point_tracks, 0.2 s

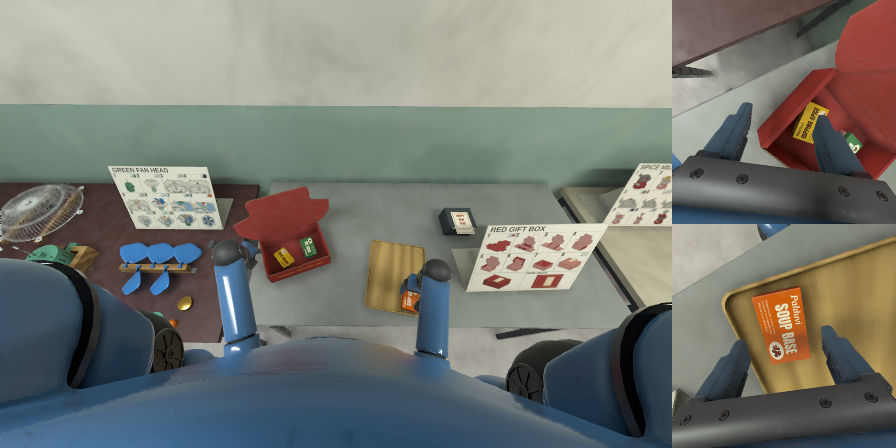R 291 260 836, 0 54 84, -96 -23 15, 80. L -311 130 819, -9 23 97, 56 -79 24, 69. Base. Camera 911, 0 -54 -84
0: (423.7, 282.2, 0.735)
1: (426.8, 296.3, 0.828)
2: (399.6, 288.9, 0.843)
10: (239.4, 255.8, 0.702)
11: (257.8, 248.7, 0.829)
12: (241.9, 268.9, 0.808)
base: (0.000, 0.000, 0.000)

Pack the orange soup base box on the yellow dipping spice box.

0: (420.2, 285.6, 0.764)
1: (423.6, 298.7, 0.857)
2: (397.4, 291.5, 0.873)
10: (239.6, 255.7, 0.702)
11: (257.9, 248.6, 0.829)
12: (242.0, 268.8, 0.808)
